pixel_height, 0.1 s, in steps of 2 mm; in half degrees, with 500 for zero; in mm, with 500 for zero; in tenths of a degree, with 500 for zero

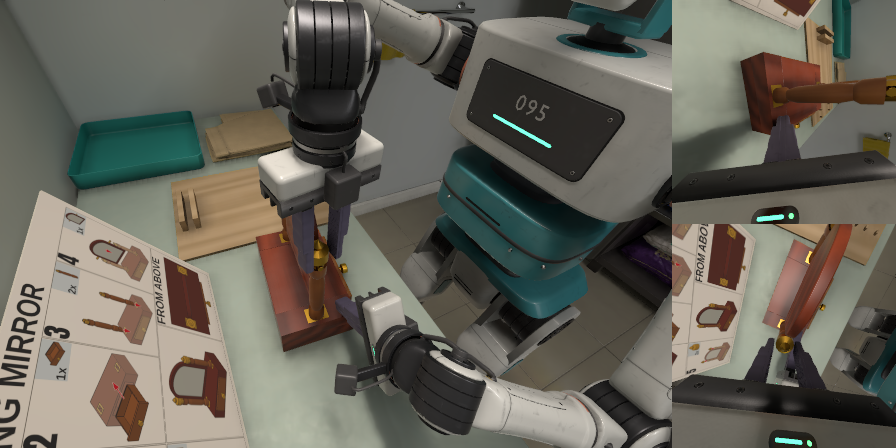R -3 331 277, 0 100 0, 81 0 58, 36. L 42 488 292, -34 60 72, -25 -80 54, 0. Base. Camera 1367, 4 70 71, 100 -6 0

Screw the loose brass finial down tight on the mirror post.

R320253518500451500500 L343307434498500498500 B500500500
